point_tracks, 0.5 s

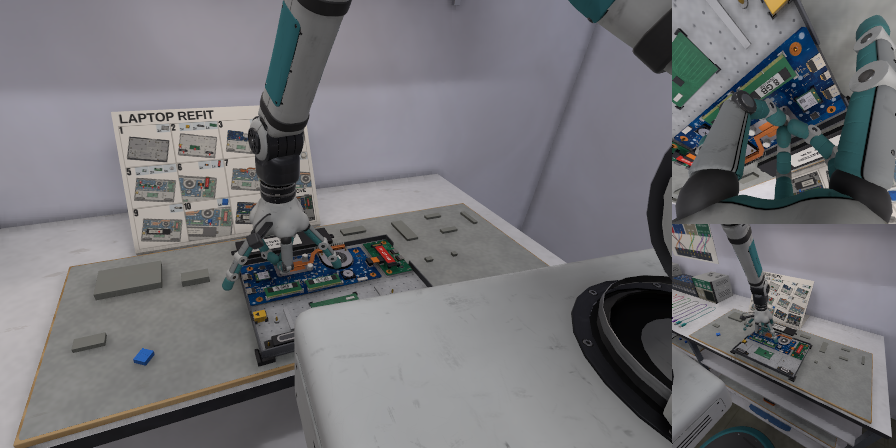R -106 80 720, -5 86 52, -36 -50 79, 7, tips 0 -10 133, 102 -33 138, 8 10 132, -7 9 132, -102 -33 138. Base. Camera 501, 5 -85 -52
0: (277.9, 209.8, 0.659)
1: (281.4, 268.8, 0.710)
2: (278.0, 260.6, 0.731)
3: (0.000, -0.010, 0.133)
4: (0.102, -0.033, 0.138)
5: (0.008, 0.010, 0.132)
6: (-0.007, 0.009, 0.132)
7: (-0.102, -0.033, 0.138)
base: (0.000, 0.000, 0.000)

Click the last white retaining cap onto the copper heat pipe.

0: (278.3, 215.2, 0.662)
1: (281.4, 272.6, 0.716)
2: (278.3, 265.3, 0.734)
3: (0.000, -0.009, 0.131)
5: (0.005, 0.009, 0.131)
6: (-0.005, 0.007, 0.129)
